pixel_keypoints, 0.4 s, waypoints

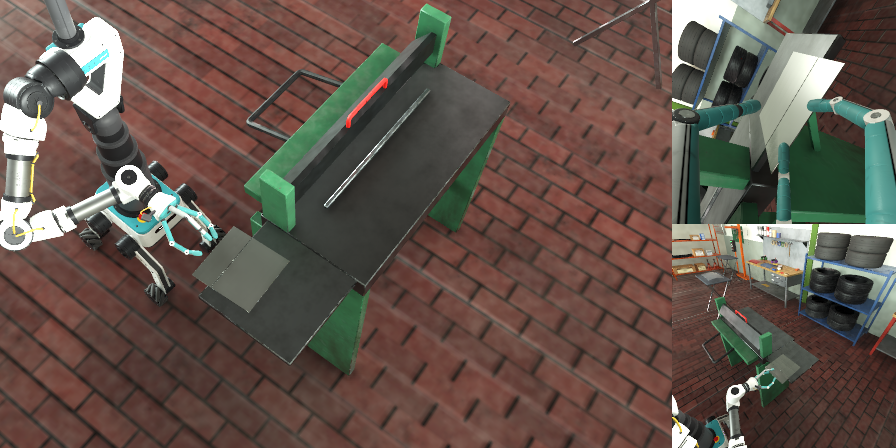R -381 53 2025, 78 63 0, -26 33 91, 66, tips 0 -39 200, 34 20 200, -34 19 200. Base. Camera 2746, 4 -49 -87

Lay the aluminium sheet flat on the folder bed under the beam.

R347503519377528511378546514t500500500i500500500m500500500 B500500500
